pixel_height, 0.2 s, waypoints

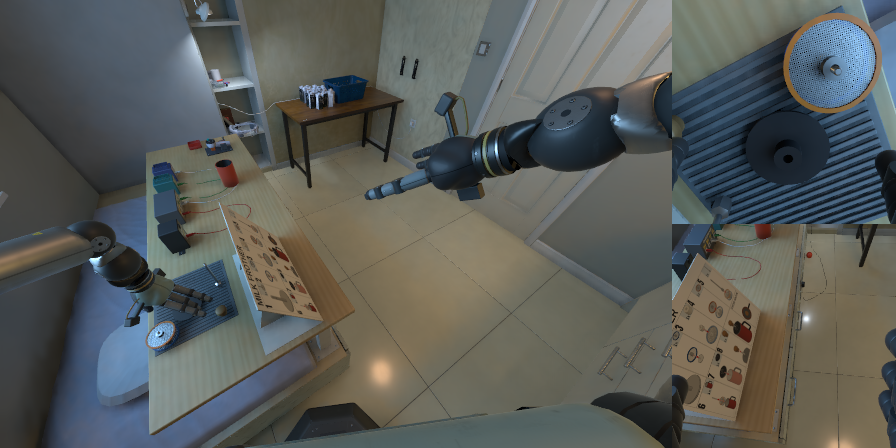R 123 240 360, -51 63 59, 76 0 65, 126, tips 0 -75 145, 23 74 147, 0 74 147, -23 74 147. L -483 648 289, 0 100 0, -100 0 0, 126, tips 0 72 146, 23 -103 129, 0 -72 147, -23 -102 129. Base. Camera 739, 0 71 70, 100 0 0

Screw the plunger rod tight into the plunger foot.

R400177498500500500500 L186282139500483500472t500486499i500499499m500516499r500500500 B500501499
